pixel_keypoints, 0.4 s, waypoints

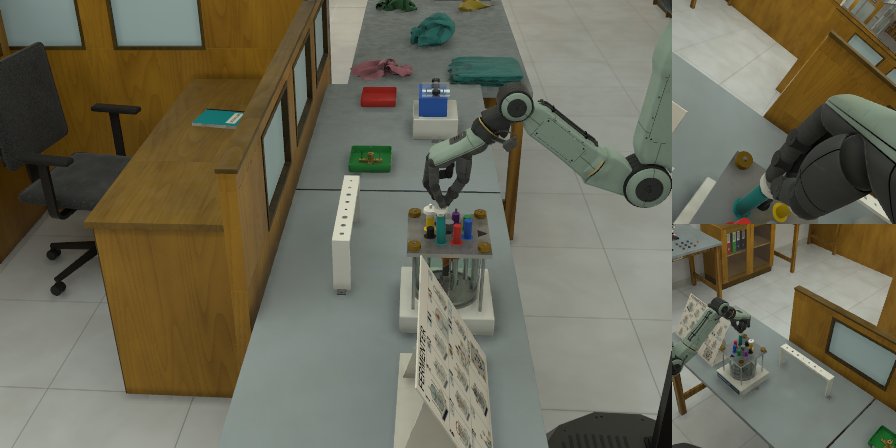R 241 -55 1777, -5 88 48, -100 -8 5, 0, tips 19 52 146, 30 60 149, 8 60 148, -13 49 73. Base. Camera 1151, -3 -87 -49

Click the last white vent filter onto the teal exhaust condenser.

R613387500615462500599460500t500487502i501513501m500514502r500499506 B500500500
